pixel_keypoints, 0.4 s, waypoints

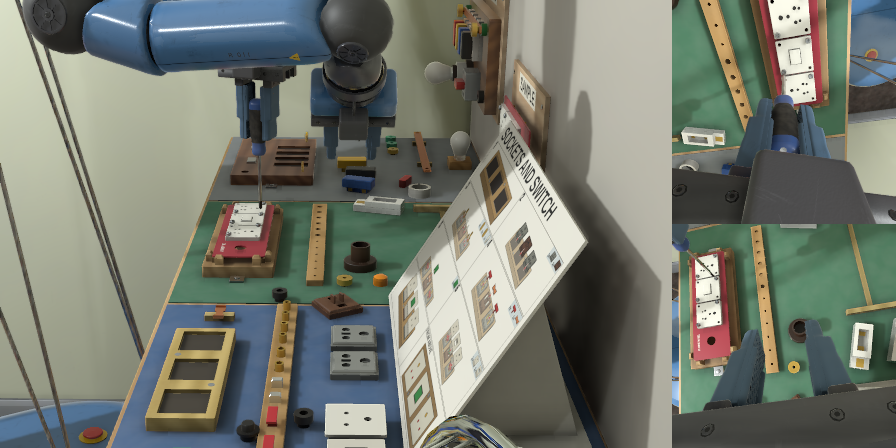R 19 -96 1247, -1 48 88, 100 1 0, 37. L -106 -130 1417, -1 94 34, -94 -12 32, 22. Base. Camera 510, 1 -94 -34

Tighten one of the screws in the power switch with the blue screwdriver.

R517293500 L421228500416360491429356509 B500500500
